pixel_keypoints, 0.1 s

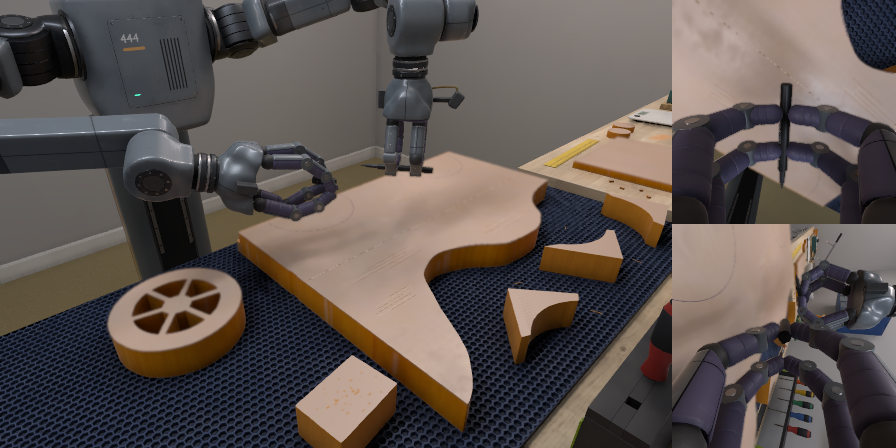R -22 -65 727, 91 6 40, 23 -90 -38, 7, tips 22 -12 176, 22 15 175, -22 6 176, -22 -7 176. L 132 -96 814, 3 88 48, -24 47 -85, 4, tips 22 13 155, 22 -11 155, -22 -12 154, -22 12 155. Camera 456, -3 -88 -48

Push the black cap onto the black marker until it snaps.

R420440530489445512490428514t500514494i500479491m500478489r500522489 L568325485566424489564419484t500494497i500509494m500511494r500489493
